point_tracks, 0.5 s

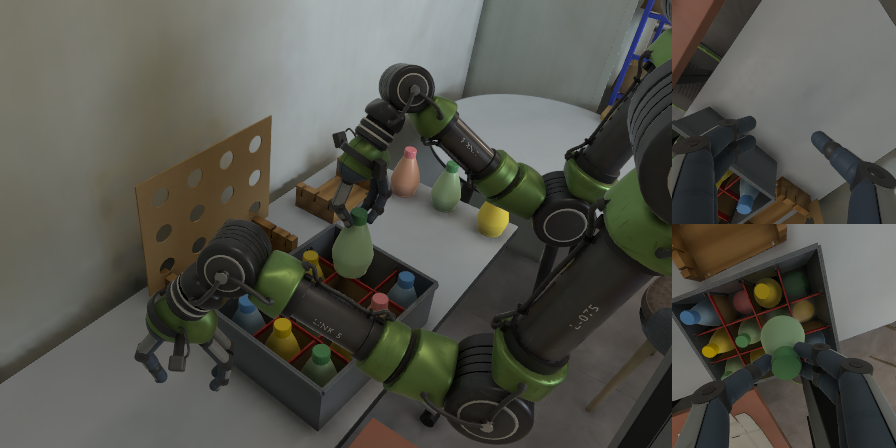R 38 -14 1050, -7 78 62, 79 -34 51, 21, tips 0 -19 144, 12 19 146, -12 19 146. L -208 213 860, -8 78 62, -100 -5 -7, 60, tips 0 39 146, 12 -38 147, -12 -38 146. Base. Camera 898, 8 -78 -62
0: (363.6, 155.9, 0.975)
1: (347.6, 219.0, 1.039)
2: (365.9, 211.2, 1.060)
3: (0.000, -0.019, 0.144)
4: (0.012, 0.019, 0.146)
5: (-0.012, 0.019, 0.146)
10: (180.8, 314.8, 0.786)
11: (158.8, 372.7, 0.857)
12: (215.9, 374.4, 0.863)
13: (0.000, 0.039, 0.146)
14: (0.012, -0.038, 0.147)
15: (-0.012, -0.038, 0.146)
base: (0.000, 0.000, 0.000)

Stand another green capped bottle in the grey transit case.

0: (359.4, 157.8, 0.970)
1: (346.4, 219.7, 1.037)
2: (357.8, 214.7, 1.050)
3: (0.000, -0.009, 0.141)
4: (0.012, 0.010, 0.143)
5: (-0.012, 0.009, 0.143)
10: (180.9, 314.7, 0.786)
11: (158.8, 372.6, 0.857)
12: (216.2, 374.3, 0.862)
15: (-0.012, -0.038, 0.147)
